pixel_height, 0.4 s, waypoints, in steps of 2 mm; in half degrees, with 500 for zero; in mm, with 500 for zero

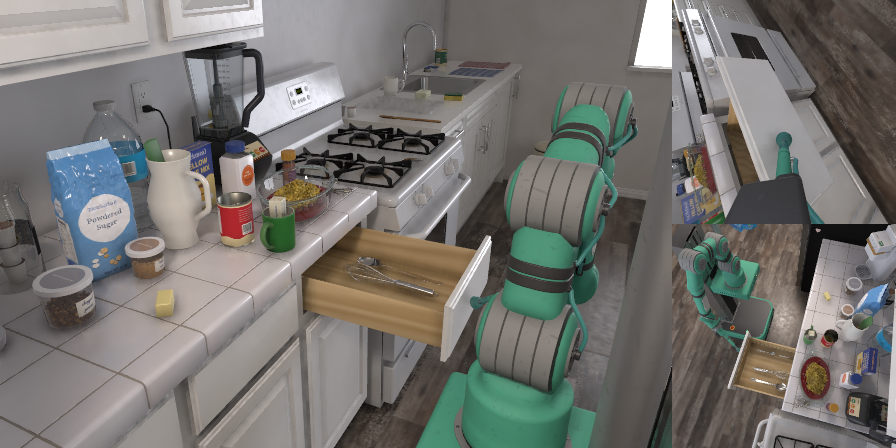R 332 753 1159, -44 60 67, 33 80 -50, 40. Camera 1553, -1 42 91, 100 2 0

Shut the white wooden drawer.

R459298400501498500500
